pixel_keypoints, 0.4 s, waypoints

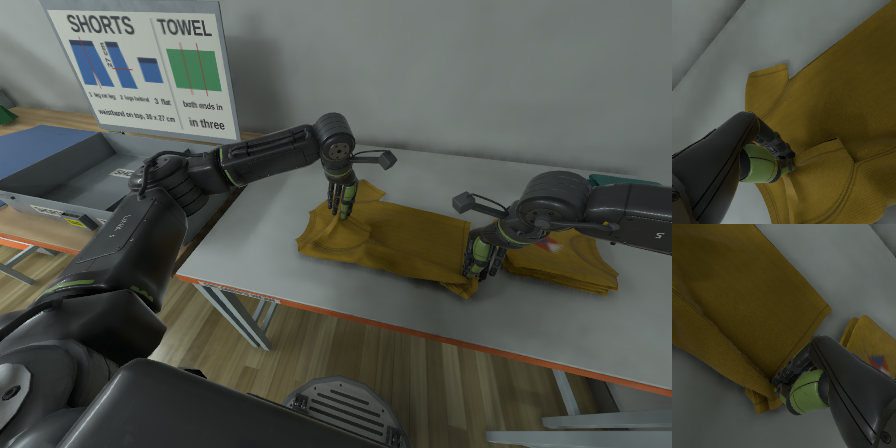R 287 105 481, -11 91 40, 26 -37 89, 0, tips 16 42 122, 21 48 125, 6 47 126, -12 47 122, -27 49 110. L 22 -26 582, -11 87 47, -31 42 -85, 0, tips 15 -40 126, 22 -52 126, 6 -50 127, -12 -47 122, -27 -49 110. Base. Camera 460, 0 -68 -73

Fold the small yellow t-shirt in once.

R654491516t504524487i498481491m499491494r500501500l500500500 L514416505506486504509482504t505462480i497521490m498512493r500499500l500500500
